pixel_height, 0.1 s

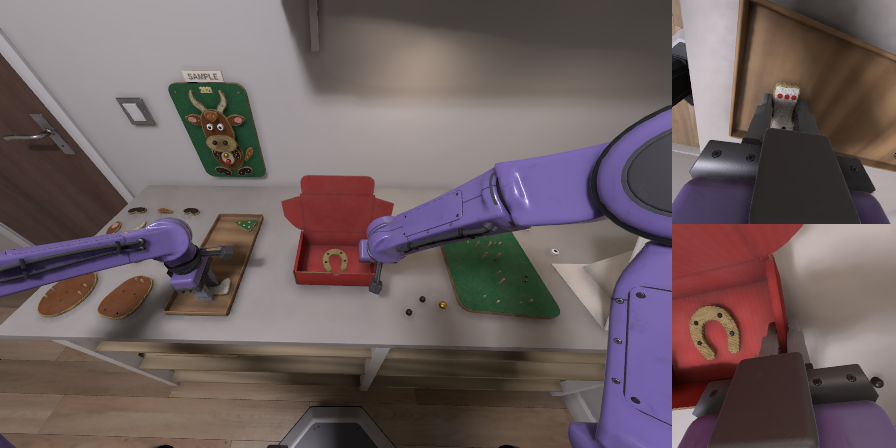R 106 524 382, 1 90 43, 100 0 -3, 13. L -335 545 296, 0 100 0, -11 0 99, 31. Base. Head 0 45. Camera 562, 0 71 71, 100 0 0

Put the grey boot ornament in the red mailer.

R372258036499500500487 L209289017500500500497 B500500500
